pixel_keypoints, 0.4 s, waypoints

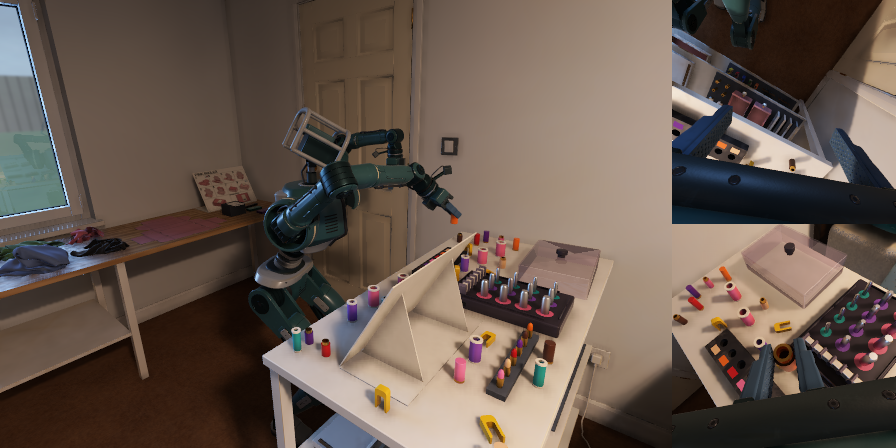R 395 -36 1229, 74 57 35, 25 24 -94, 23. L 260 -179 1643, 3 95 30, 39 -29 88, 110. Base. Camera 603, -3 -95 -30

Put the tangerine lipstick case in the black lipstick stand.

R597472599610496607617499620 L557399500 B500500500
